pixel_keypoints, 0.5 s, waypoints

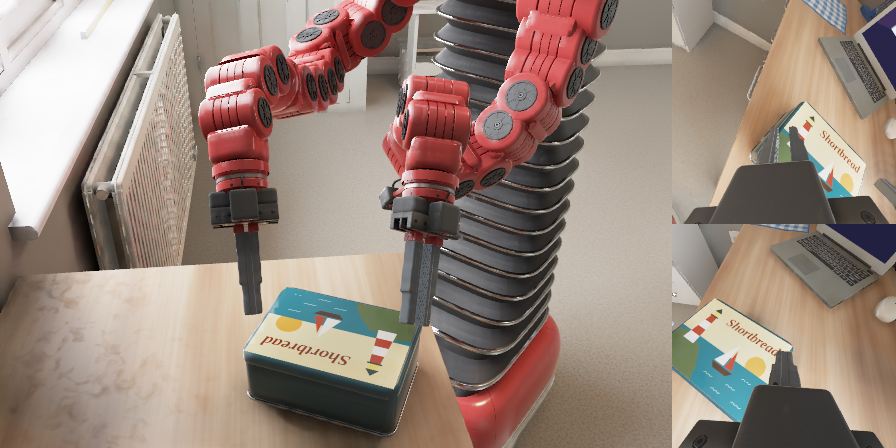R -100 97 785, 11 98 -15, -99 9 -14, 0. L 95 109 783, -13 98 -15, -80 -19 -57, 13. Camera 622, 0 -84 -54

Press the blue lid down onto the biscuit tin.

R411495484429641484411645483 L559480523563624527578622511
